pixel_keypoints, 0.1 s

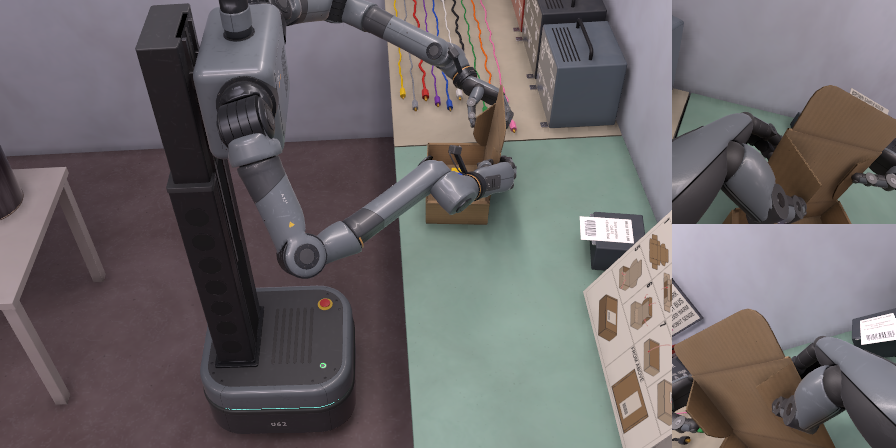R 373 -144 1863, 9 -33 94, 99 -1 -10, 2, tips 17 38 122, 24 57 124, 6 56 123, -13 55 121. L 381 -252 1977, -9 93 -35, -99 -7 7, 51, tips 17 -11 123, 27 -79 124, 6 -79 124, -15 -77 120. Base. Camera 2181, -7 -72 -69

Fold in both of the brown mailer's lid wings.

R662427501654407500660407501t505532483i498478489m500491496r500494497 L651282503634343504666346503t500501500i500501501m500502501r500498501 B500500500
